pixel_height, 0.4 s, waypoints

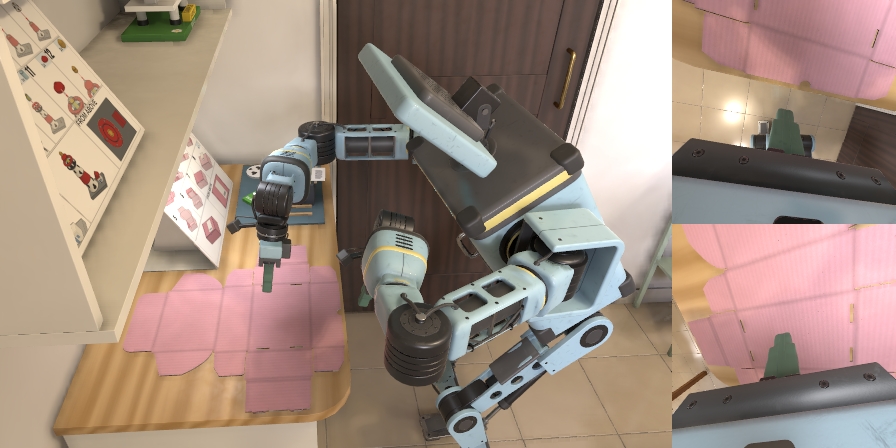R -155 834 922, -11 96 -27, -10 26 96, 0. L 62 841 885, -25 97 6, -5 -7 100, 0. Base. Camera 915, 0 58 81, 100 0 0

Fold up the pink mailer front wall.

R270305021500501500501 L364309038496500510501 B500500500
